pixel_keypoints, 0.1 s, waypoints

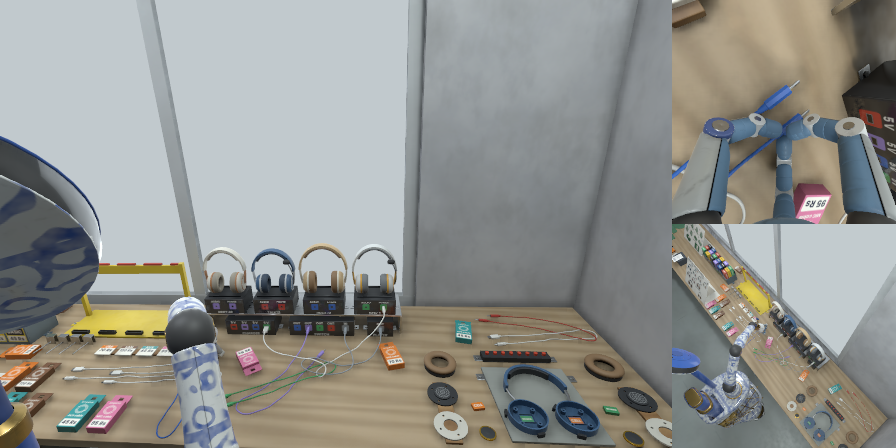R -414 428 1188, 5 68 73, 87 -39 31, 6, tips 0 -11 132, 10 6 129, -10 6 132. Base. Camera 784, -4 -94 -33

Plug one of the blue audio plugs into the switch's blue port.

R365661499374688500379684498t500505497i495497499m507496495 B500500500
